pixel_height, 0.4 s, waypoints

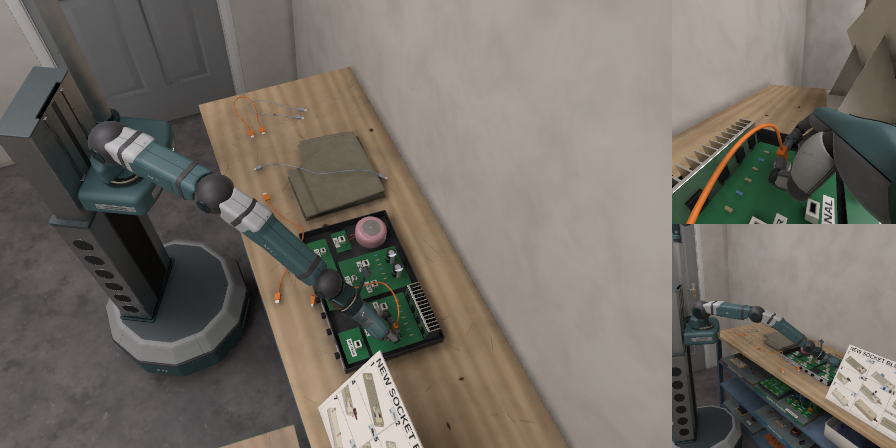R 162 1369 571, 66 73 17, 34 -9 -94, 4, tips 18 33 107, 18 59 109, 6 45 63. Base. Camera 1410, 0 83 55, 100 0 0

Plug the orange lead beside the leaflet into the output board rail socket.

R396328037499499498496t504528480i506474479m500500501 B500500500
